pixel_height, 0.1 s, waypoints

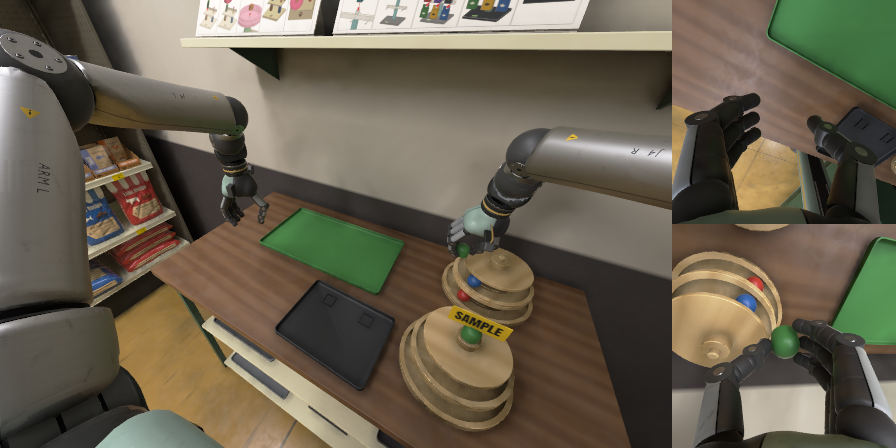R 336 426 466, -3 97 23, -95 -10 29, 28, tips 0 -22 145, 23 18 146, 0 24 147, -23 18 146. L -258 413 583, 0 100 1, 99 0 -14, 55, tips 0 37 144, 23 -35 146, 0 -36 146, -23 -35 146. Base. Camera 607, 0 60 80, 100 0 0

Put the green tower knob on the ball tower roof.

R501242194500511499486t500503499i500500500m500493498r500501500 L248217194500500500501t500500500i500500500m500499500r500501500 B500500500
